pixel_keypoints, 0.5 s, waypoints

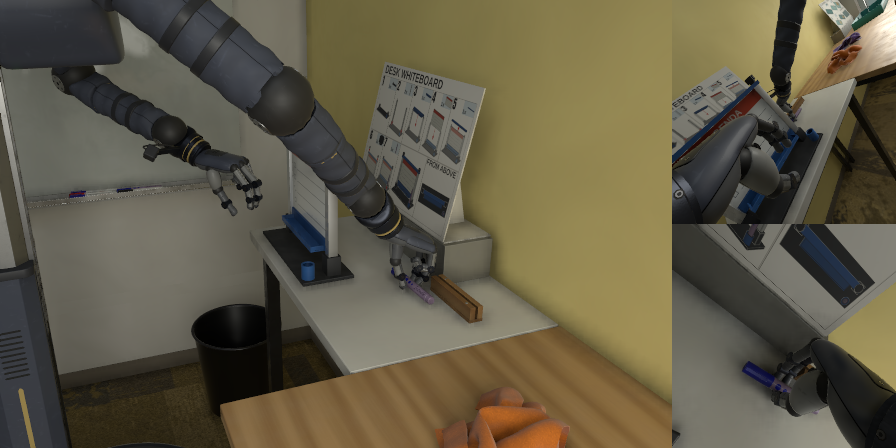R 148 109 1250, 4 93 37, 92 -18 35, 12, tips 14 29 125, 24 56 126, 6 57 125, -10 40 65, -21 39 59. L -193 -38 1310, 39 91 17, -83 26 49, 36, tips 15 -21 125, 24 -72 125, 6 -72 126, -10 -40 66, -22 -39 60. Camera 571, 0 -93 -36

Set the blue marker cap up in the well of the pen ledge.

R575488496570574498579571494t503522493i498491496m500492496r500500495l501500495 L383391500398477499415467501r500500500l500500500
